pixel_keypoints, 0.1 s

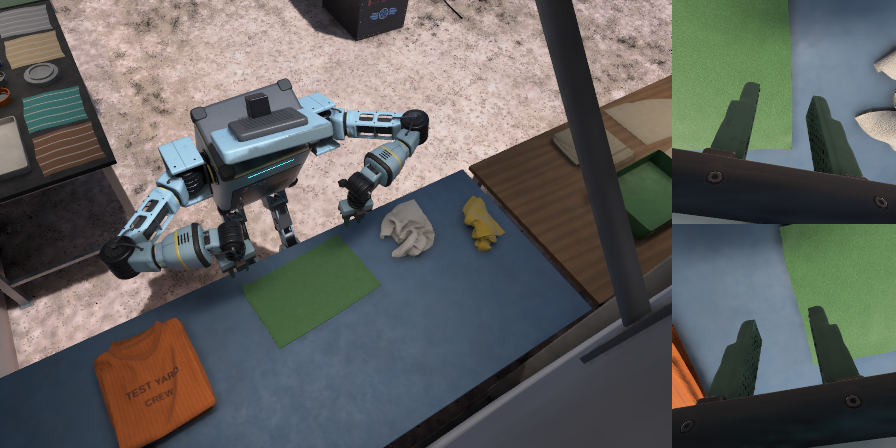R -310 148 1434, -7 53 84, 84 -42 34, 37. L 59 -9 1614, -8 55 83, 93 -26 27, 37. Base. Camera 2323, 6 -56 -83

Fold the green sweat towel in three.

R394552495391585495407572495 L520479515524504514509511513 B500500500
